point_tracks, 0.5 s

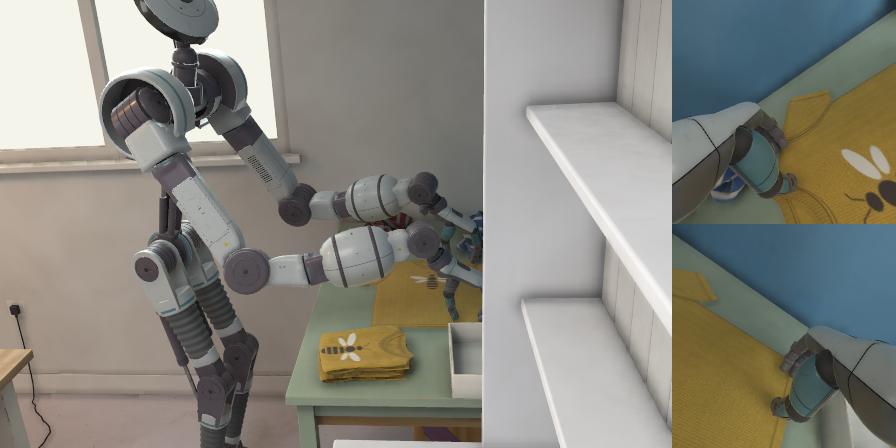R 349 236 1806, 7 94 34, 99 -3 -14, 47, tips 22 24 153, 30 92 154, 6 92 154. L 394 104 2154, 6 93 35, -99 1 13, 48, tips 22 -24 153, 30 -92 154, 6 -92 154. Base. Camera 1685, -7 -93 -35
0: (467.2, 271.0, 1.765)
1: (454.5, 312.6, 1.811)
2: (480.6, 312.4, 1.802)
3: (0.022, 0.024, 0.153)
4: (0.030, 0.092, 0.154)
5: (0.006, 0.092, 0.154)
10: (460.5, 220.2, 2.112)
11: (449.5, 256.1, 2.159)
12: (471.3, 255.9, 2.150)
13: (0.022, -0.024, 0.153)
14: (0.030, -0.092, 0.154)
15: (0.006, -0.092, 0.154)
base: (0.000, 0.000, 0.000)

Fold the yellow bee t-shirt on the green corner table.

0: (467.1, 272.4, 1.766)
1: (454.4, 314.0, 1.812)
2: (480.5, 313.7, 1.803)
3: (0.022, 0.023, 0.153)
4: (0.030, 0.091, 0.155)
5: (0.006, 0.091, 0.154)
10: (460.4, 221.6, 2.114)
11: (449.4, 257.3, 2.161)
12: (471.2, 257.2, 2.152)
